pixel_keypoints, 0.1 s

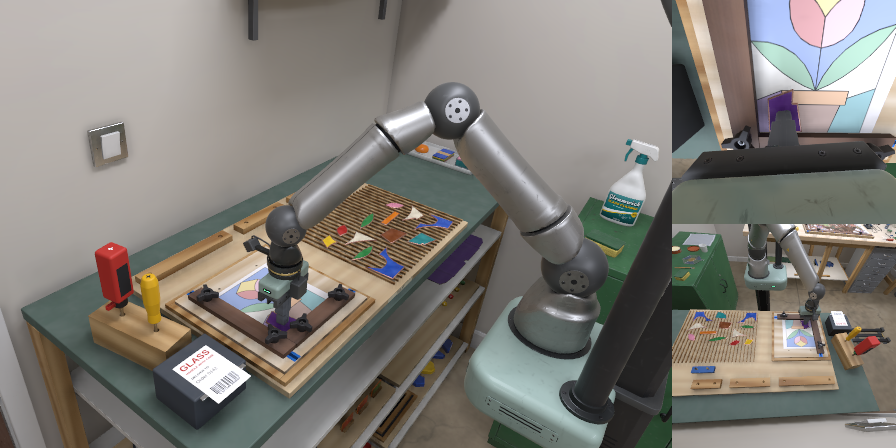R -111 194 1049, -8 85 51, 49 -41 77, 0. Base. Camera 762, 8 -86 -51

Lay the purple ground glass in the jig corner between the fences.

R446572496441646497447638497 B500500500
